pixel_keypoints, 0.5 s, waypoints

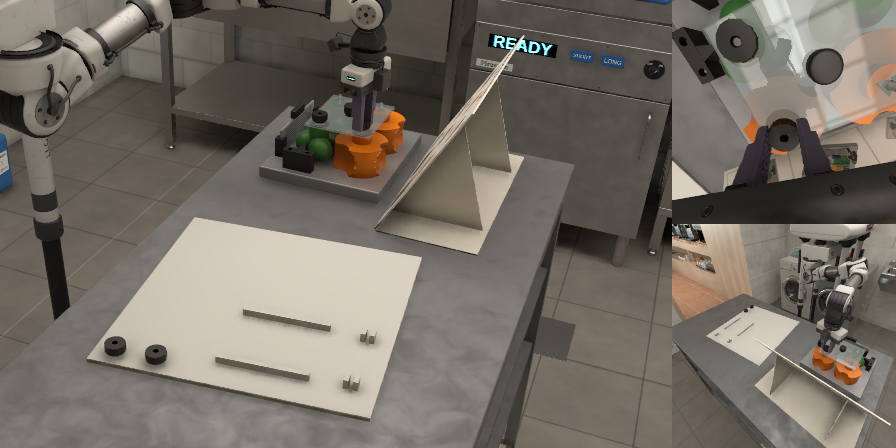R 52 -199 1795, -5 85 52, 53 -42 74, 28. Base. Camera 1760, 5 -85 -52

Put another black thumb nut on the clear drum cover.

R530260500521347508530345493 B500500500
